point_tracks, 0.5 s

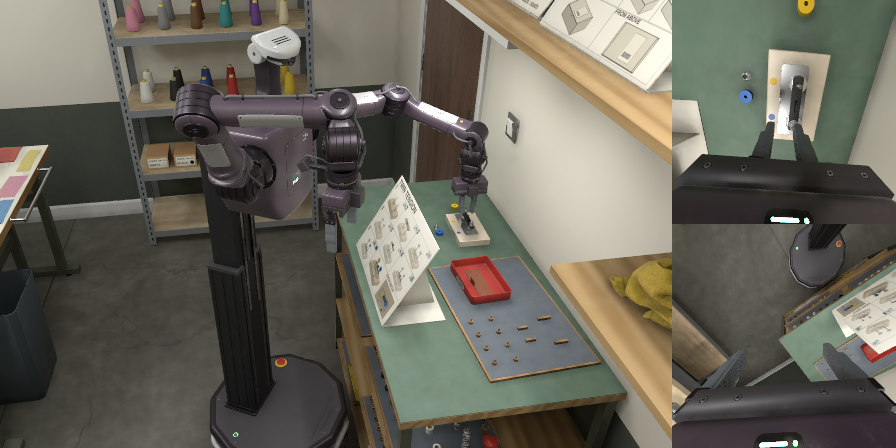R 13 17 1329, 1 84 55, 36 -51 78, 110. L 451 -50 2124, 1 84 55, 99 -8 9, 26. Base. Camera 1238, -1 -84 -55
0: (341.1, 182.2, 1.264)
1: (330.1, 247.1, 1.279)
2: (351.6, 215.5, 1.380)
10: (469.5, 178.1, 2.058)
11: (472.3, 208.1, 2.126)
12: (459.2, 209.1, 2.121)
base: (0.000, 0.000, 0.000)

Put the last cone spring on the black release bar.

0: (340.8, 181.5, 1.265)
1: (329.9, 246.3, 1.280)
2: (351.4, 214.9, 1.381)
10: (441.4, 178.7, 2.115)
11: (444.9, 207.9, 2.183)
12: (432.1, 208.8, 2.179)
